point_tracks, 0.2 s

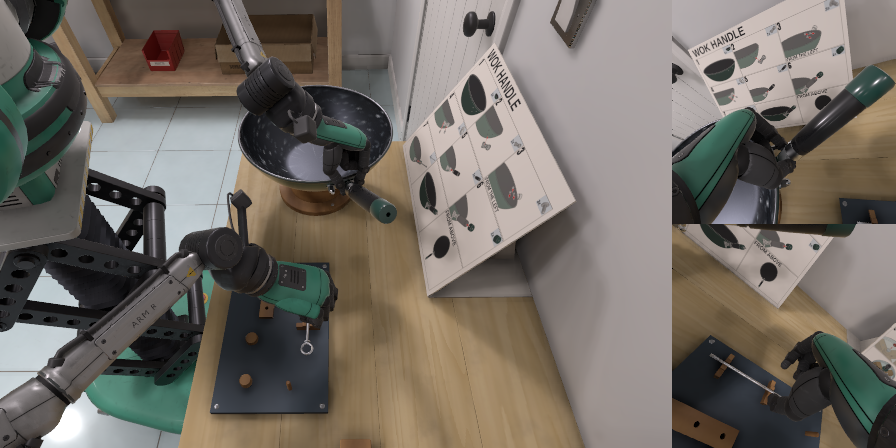R -43 134 641, 2 61 79, 100 -3 0, 24, tips 15 20 124, 15 74 125, 6 43 74, -10 40 66, -21 39 60. L 25 -65 682, 10 76 64, -92 32 -23, 0, tips 16 -36 123, 17 -55 125, 7 -45 63, -11 -43 56, -22 -42 51. Base. Camera 646, -1 -62 -78
0: (301.9, 267.0, 0.546)
1: (294.9, 305.9, 0.641)
2: (322.1, 305.0, 0.641)
3: (0.015, 0.020, 0.124)
4: (0.015, 0.074, 0.125)
5: (0.006, 0.043, 0.074)
6: (-0.010, 0.040, 0.066)
7: (-0.021, 0.039, 0.060)
10: (343.3, 120.9, 0.604)
11: (343.9, 187.0, 0.679)
12: (354.5, 183.6, 0.684)
13: (0.016, -0.036, 0.123)
14: (0.017, -0.055, 0.125)
15: (0.007, -0.045, 0.063)
16: (-0.011, -0.043, 0.056)
17: (-0.022, -0.042, 0.051)
base: (0.000, 0.000, 0.000)

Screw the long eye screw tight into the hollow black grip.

0: (300.7, 269.3, 0.560)
1: (293.4, 308.2, 0.654)
2: (320.0, 307.8, 0.654)
3: (0.015, 0.019, 0.124)
4: (0.015, 0.074, 0.126)
10: (343.5, 120.1, 0.604)
11: (343.6, 186.5, 0.679)
12: (354.2, 183.1, 0.683)
13: (0.020, -0.071, 0.105)
14: (0.022, -0.024, 0.108)
15: (0.006, -0.045, 0.063)
16: (-0.010, -0.043, 0.056)
17: (-0.021, -0.041, 0.051)
